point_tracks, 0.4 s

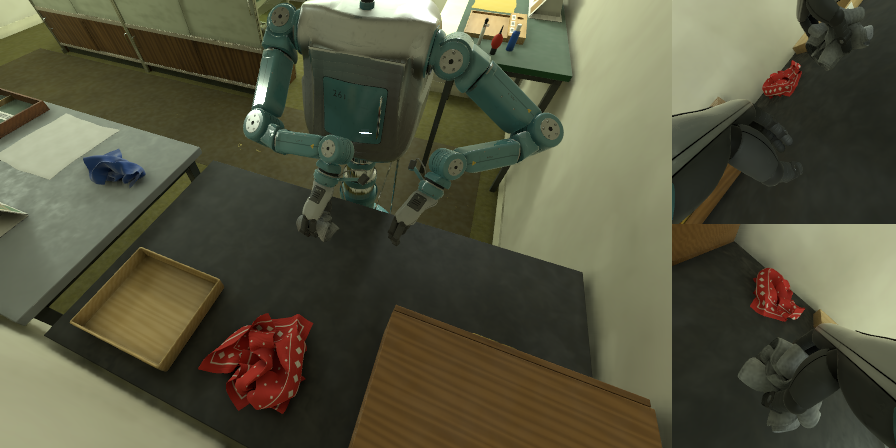R -48 11 834, 0 60 80, -59 65 -48, 35, tips 15 17 125, 21 67 126, 4 69 125. L 173 29 825, -9 68 73, 66 -51 55, 26, tips 15 -26 124, 21 -67 125, 4 -67 125. Base. Camera 781, 0 -60 -80
0: (315.3, 198.1, 0.738)
1: (323.7, 220.4, 0.847)
2: (311.4, 233.4, 0.821)
3: (0.015, 0.017, 0.125)
4: (0.021, 0.067, 0.126)
5: (0.004, 0.069, 0.125)
10: (410.0, 201.8, 0.737)
11: (402.5, 229.2, 0.838)
12: (393.4, 238.0, 0.812)
13: (0.015, -0.026, 0.124)
14: (0.021, -0.067, 0.125)
15: (0.004, -0.067, 0.125)
base: (0.000, 0.000, 0.000)

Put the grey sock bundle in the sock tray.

0: (315.3, 198.1, 0.738)
1: (323.1, 221.0, 0.846)
2: (312.0, 232.7, 0.822)
3: (0.015, 0.020, 0.125)
4: (0.021, 0.064, 0.126)
5: (0.004, 0.067, 0.125)
10: (410.1, 201.8, 0.737)
11: (402.5, 229.2, 0.838)
12: (393.4, 238.0, 0.812)
14: (0.021, -0.068, 0.126)
15: (0.005, -0.068, 0.125)
base: (0.006, 0.003, 0.000)
